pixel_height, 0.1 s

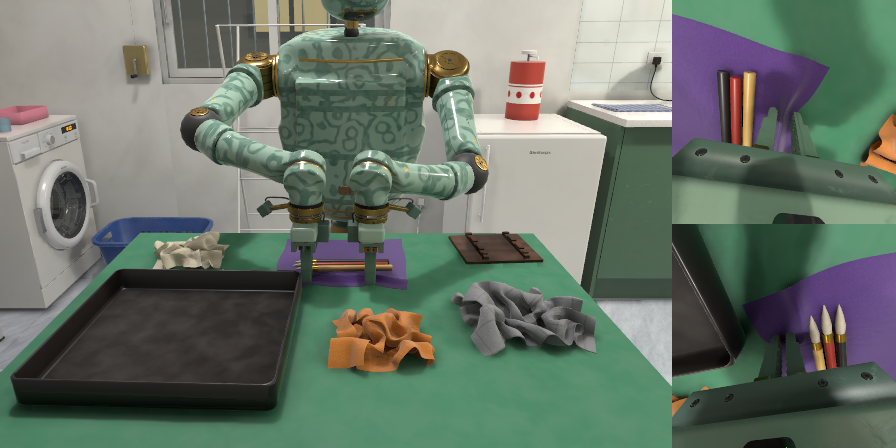R -61 466 939, -1 100 0, 5 0 100, 8. L 65 466 935, 0 100 0, -4 0 -100, 20. Base. Camera 479, 0 36 93, 100 1 0

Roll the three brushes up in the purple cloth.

R306274011501500500497 L369275011500500500495 B500500500
